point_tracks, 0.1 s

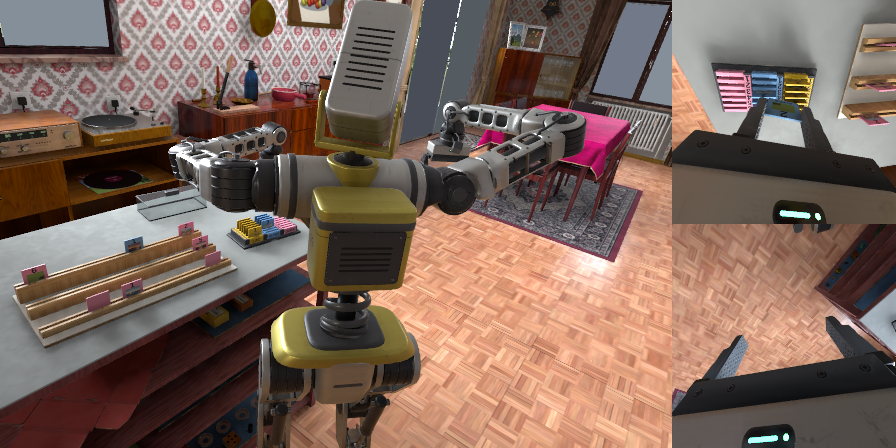R 307 -119 1242, -10 89 44, -98 -1 -21, 110. L -224 -76 1323, -20 90 38, -82 6 -57, 47. Base. Camera 684, 10 -89 -44
0: (448.9, 142.5, 1.188)
1: (460.0, 183.0, 1.255)
2: (419.0, 181.7, 1.228)
10: (268.5, 161.8, 1.278)
11: (253.2, 198.9, 1.304)
12: (272.9, 198.4, 1.342)
base: (0.000, 0.000, 0.000)

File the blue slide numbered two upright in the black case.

0: (448.9, 142.5, 1.188)
1: (460.0, 183.0, 1.256)
2: (419.0, 181.7, 1.228)
10: (274.1, 166.6, 1.302)
11: (260.3, 203.5, 1.326)
12: (277.0, 202.0, 1.367)
